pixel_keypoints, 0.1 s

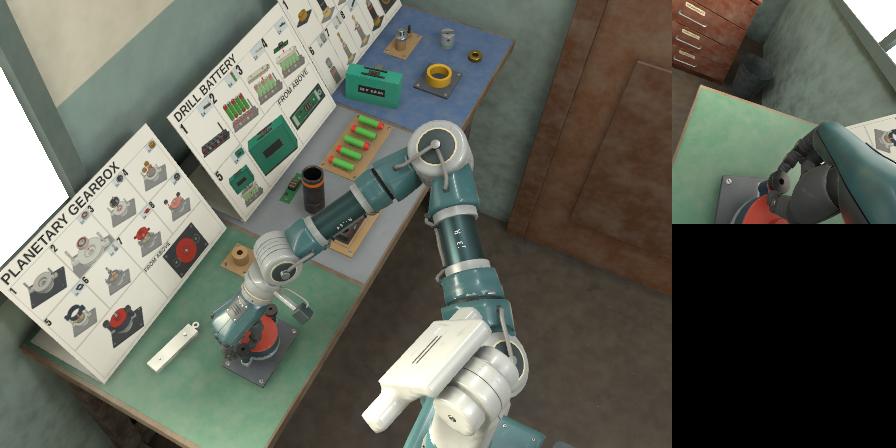R -173 232 1292, 1 59 81, -81 48 -34, 11, tips 15 29 124, 15 64 125, 6 45 62, -10 43 56, -22 42 50. Base. Camera 1265, -2 -59 -81

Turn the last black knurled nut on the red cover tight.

R399638500411680498403690501t501504499i500496499m500499501r499500499l500499501 B500500500
